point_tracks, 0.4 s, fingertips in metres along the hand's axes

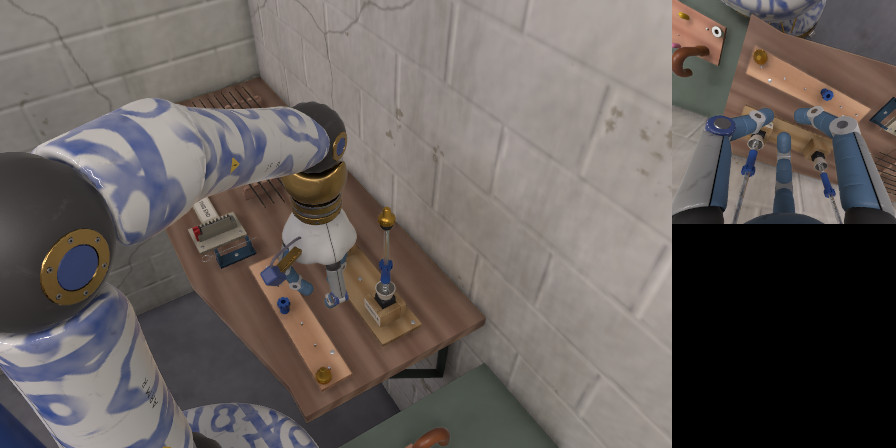R -17 87 740, 4 71 71, -44 -63 65, 28, tips 0 -22 146, 19 11 147, -19 11 146. Camera 699, -5 -71 -70
0: (317.5, 224.8, 0.655)
1: (330.0, 298.4, 0.725)
2: (315.5, 274.2, 0.756)
3 thumb: (0.000, -0.022, 0.146)
4 index: (0.019, 0.011, 0.147)
5 middle: (-0.019, 0.011, 0.146)

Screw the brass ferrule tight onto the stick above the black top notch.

0: (312.9, 291.2, 0.646)
1: (333.2, 355.3, 0.719)
2: (306.8, 336.7, 0.742)
4 index: (0.018, 0.011, 0.147)
